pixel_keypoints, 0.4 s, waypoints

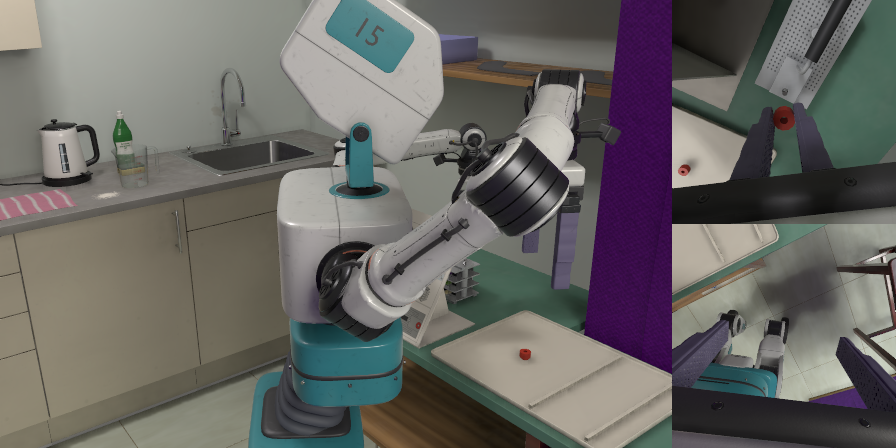R 319 58 1045, 2 94 34, 5 34 -94, 128. L 346 28 1775, 3 94 33, 32 -33 89, 23. Base. Camera 821, -2 -94 -34

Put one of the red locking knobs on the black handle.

R712443500 L632451502631512500630520504 B500500500
